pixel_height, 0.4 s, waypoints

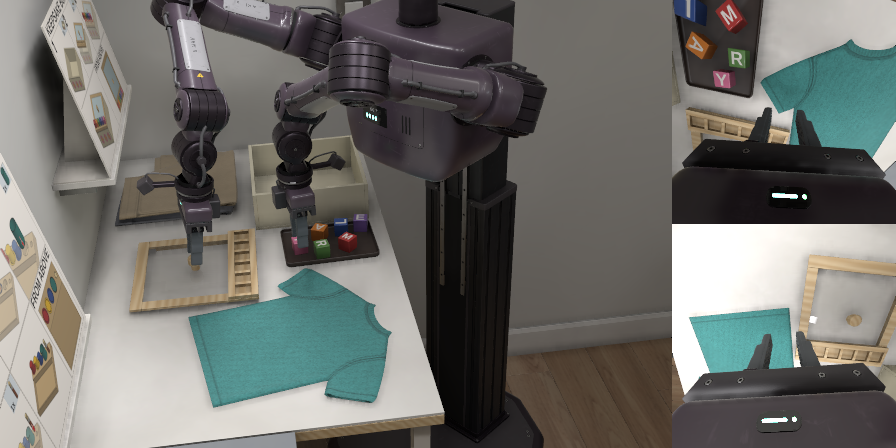R -310 939 1452, -12 99 -4, -28 0 96, 34. L -120 976 1554, 0 100 0, 29 0 -96, 34. Base. Camera 1096, -3 52 85, 100 5 0

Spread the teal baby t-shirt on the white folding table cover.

R201300049504499486497 L300262042500500500497 B500500500
